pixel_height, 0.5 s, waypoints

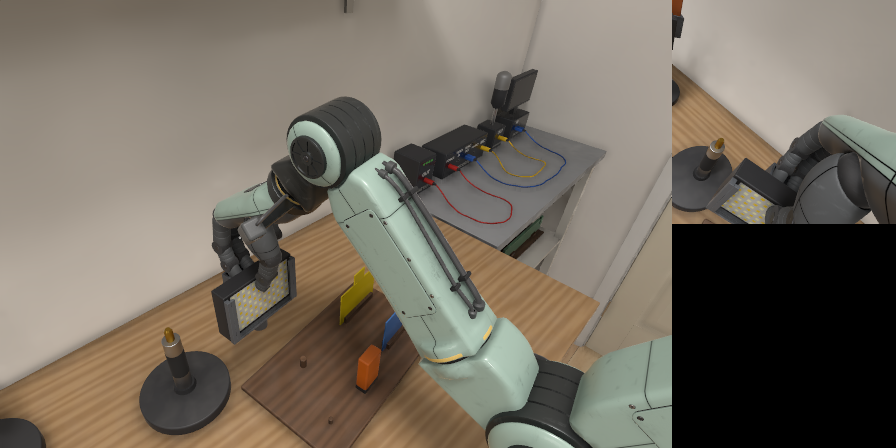R -103 403 431, 0 100 -1, -76 0 66, 22, tips 20 38 148, 31 79 150, 8 80 149, -14 51 67. Base. Camera 641, 2 59 81, 100 -3 0

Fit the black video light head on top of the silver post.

R169258286500506499486t503528489i498484495m499487495r500500500 B500500500
